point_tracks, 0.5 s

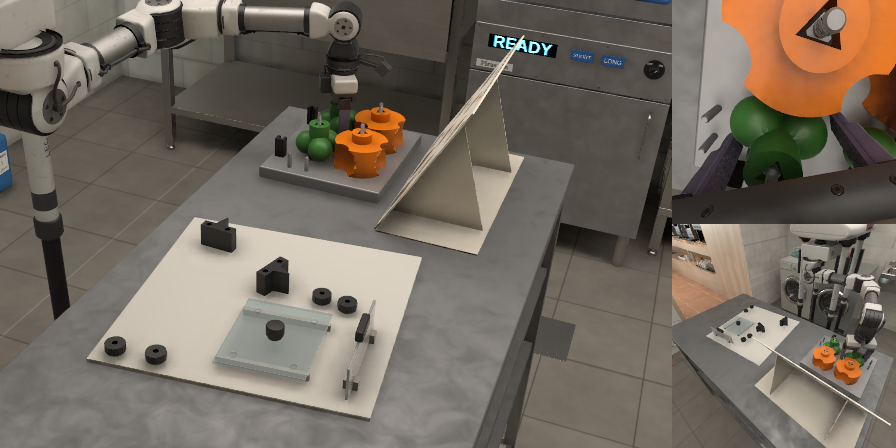R 7 -207 1939, -5 85 52, 15 52 -84, 92. Base. Camera 1760, 5 -85 -52
0: (341.3, 69.8, 1.877)
1: (334.3, 112.4, 1.987)
2: (342.3, 135.6, 1.892)
base: (0.000, 0.000, 0.000)

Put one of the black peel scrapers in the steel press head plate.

0: (342.7, 36.2, 1.838)
1: (335.3, 81.5, 1.947)
2: (344.0, 103.6, 1.853)
